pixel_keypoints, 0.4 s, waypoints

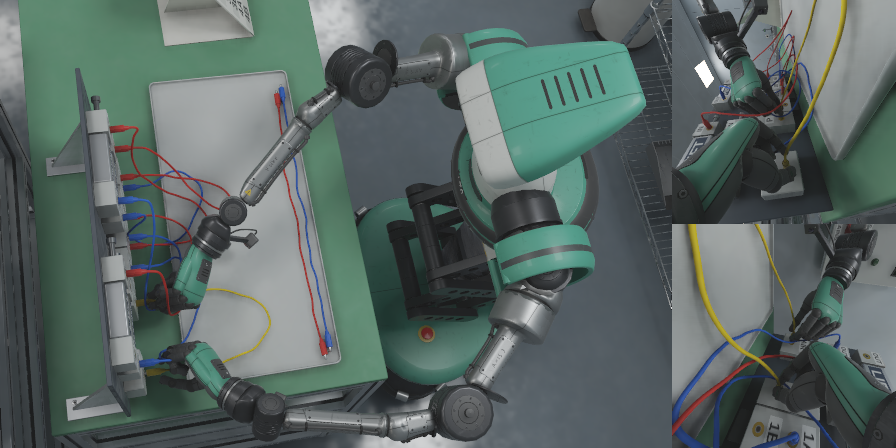R -328 140 1541, -89 34 31, 20 89 -40, 0, tips 16 36 125, 16 53 126, 6 44 67, -10 42 59, -21 40 54. L -301 257 1503, -92 20 35, 16 98 -14, 8, tips 15 -30 124, 15 -64 125, 7 -43 74, -10 -41 66, -22 -39 59. Base. Camera 1592, 13 -36 -93

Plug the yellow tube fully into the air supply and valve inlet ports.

R377582501321605501322624500t500511497i501491497m500500499r500500500l500501499 L389701499332729499329701500t500501500i500499500m500500500r500500500l500499500 B500500500
